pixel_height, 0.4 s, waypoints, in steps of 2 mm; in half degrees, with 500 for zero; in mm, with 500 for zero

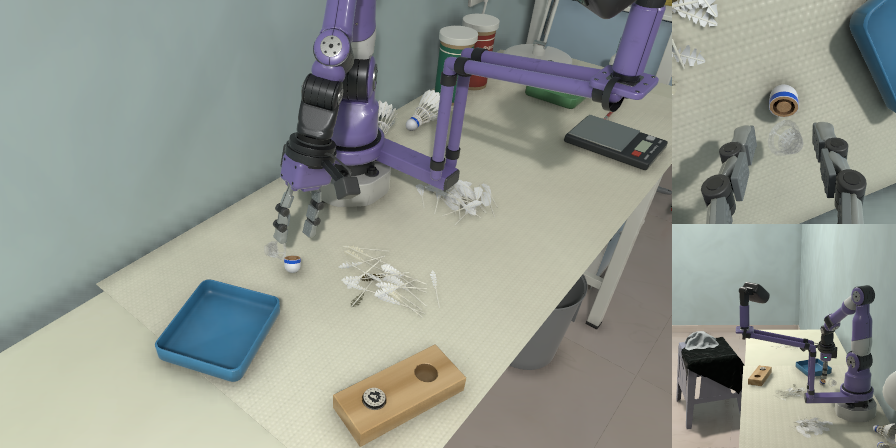R -55 540 671, -19 97 -17, -77 -25 -59, 40. Camera 1357, 0 62 79, 100 -1 0

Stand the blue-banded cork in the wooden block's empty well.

R292250391498520491500
